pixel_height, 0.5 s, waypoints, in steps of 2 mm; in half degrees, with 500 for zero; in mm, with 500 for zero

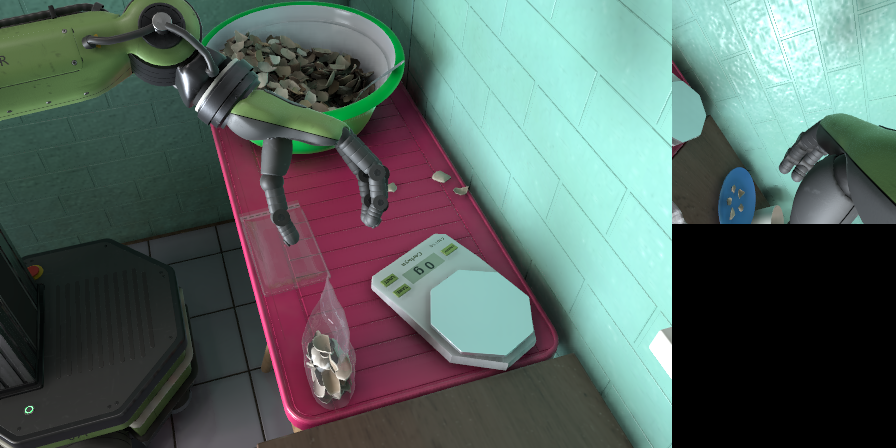R -11 454 413, 23 78 -58, 97 -12 22, 62, tips 15 8 124, 21 85 125, 4 86 125, -12 86 122. Camera 1460, -1 74 67, 100 1 0

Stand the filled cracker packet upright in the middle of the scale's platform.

R329257476500500500499t500500500i500500499m500500500r500500500
